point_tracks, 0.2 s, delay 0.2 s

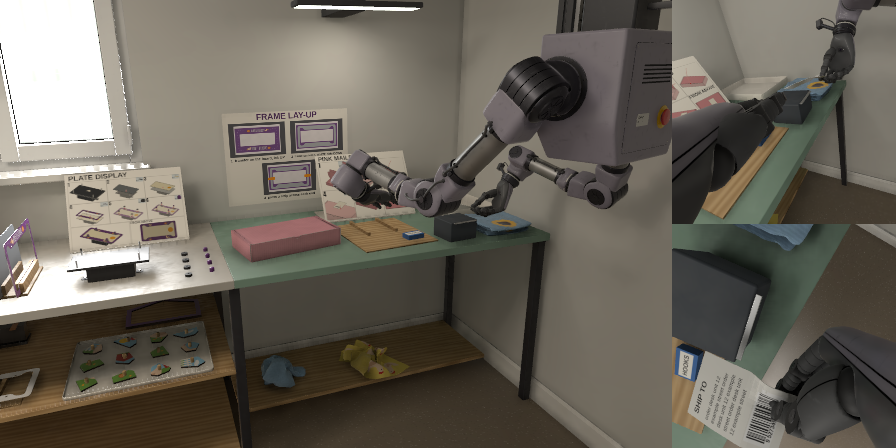R 489 -60 1774, -95 29 -8, 25 92 32, 0, tips 15 44 123, 21 53 125, 5 53 126, -11 48 122, -28 49 109. L 176 -11 1580, 47 85 23, -41 44 -80, 29, tips 55 -104 75, 30 -143 97, 5 -153 102, -20 -145 97, -44 -122 85. Base. Camera 610, -2 -96 -29
0: (505.1, 196.2, 1.783)
1: (473.0, 203.3, 1.771)
2: (474.0, 208.5, 1.777)
3: (0.015, 0.044, 0.123)
4: (0.021, 0.053, 0.125)
5: (0.005, 0.053, 0.126)
6: (-0.011, 0.048, 0.122)
7: (-0.028, 0.049, 0.109)
10: (373.8, 186.4, 1.552)
11: (388.5, 223.1, 1.560)
12: (393.6, 216.2, 1.599)
13: (0.055, -0.104, 0.075)
14: (0.030, -0.143, 0.097)
15: (0.005, -0.153, 0.102)
16: (-0.020, -0.145, 0.097)
17: (-0.044, -0.122, 0.085)
base: (0.000, 0.000, 0.000)

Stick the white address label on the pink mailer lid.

0: (479.5, 200.3, 1.755)
1: (449.2, 208.6, 1.724)
2: (450.1, 214.0, 1.731)
3: (0.022, 0.080, 0.100)
4: (0.019, 0.029, 0.112)
5: (0.005, 0.035, 0.115)
6: (-0.011, 0.047, 0.122)
7: (-0.029, 0.049, 0.109)
10: (369.5, 192.5, 1.526)
11: (377.2, 231.3, 1.547)
12: (383.3, 224.1, 1.585)
14: (0.030, -0.143, 0.098)
